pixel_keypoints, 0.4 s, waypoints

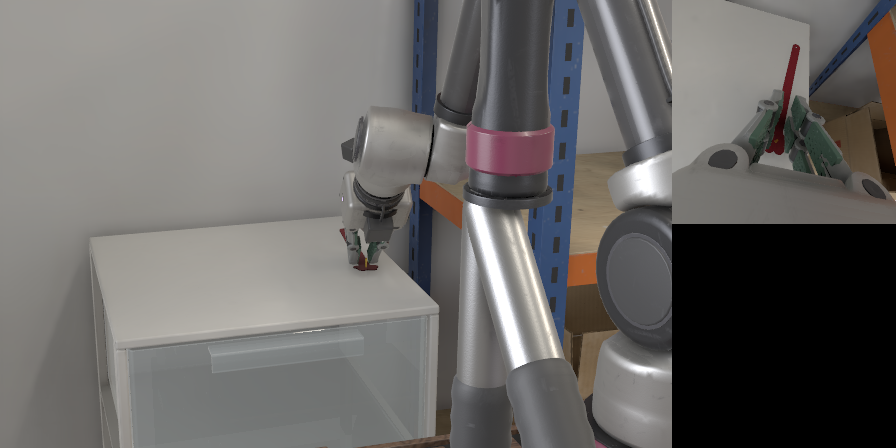R 36 23 1497, -11 47 88, 99 -4 15, 14. Camera 503, 0 -95 -30

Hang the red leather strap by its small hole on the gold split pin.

R538456499508521498544520500
